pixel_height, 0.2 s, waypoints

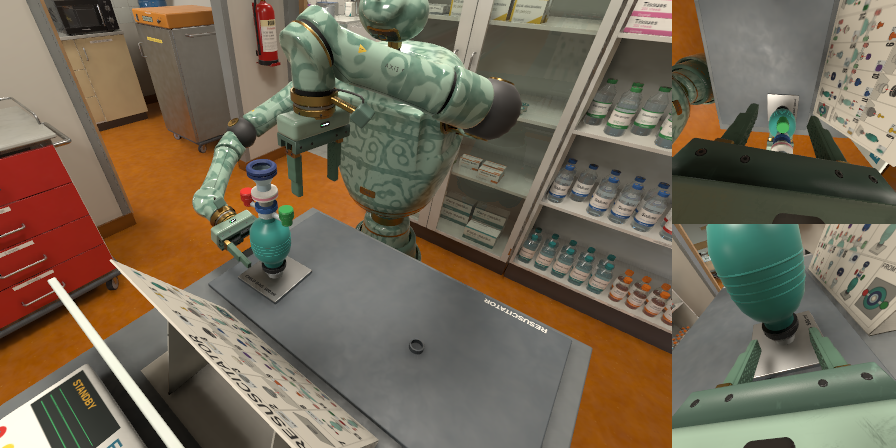R -179 567 616, 73 31 -62, -65 0 -76, 68. L -30 293 507, -1 100 0, -73 0 -68, 69. Base. Camera 625, 1 61 79, 100 -2 0

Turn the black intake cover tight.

R250238094502499504500 L327205291499493499500 B500500500
